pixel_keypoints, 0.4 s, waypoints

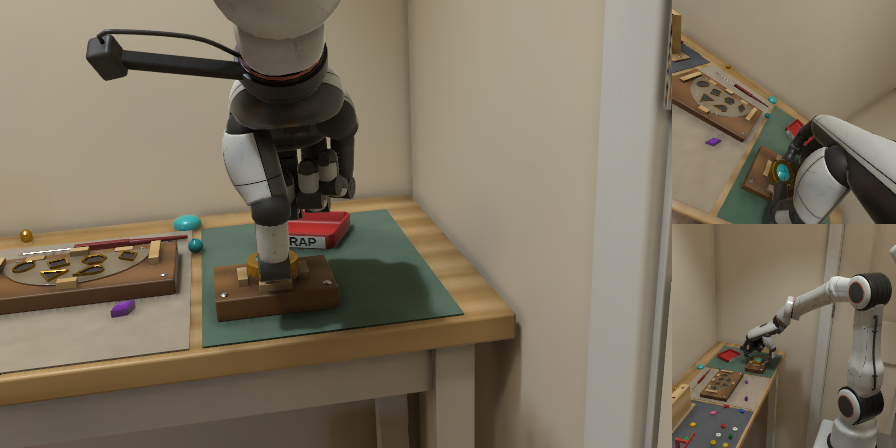R -53 36 699, 6 94 34, -7 -33 94, 21, tips 24 37 155, 24 95 157, 9 63 93, -14 60 83, -30 58 75. Camera 289, -6 -94 -33

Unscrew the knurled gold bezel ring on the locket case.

R426357498439571495439543501t499497500i499503500m500500500r500499500l501500500
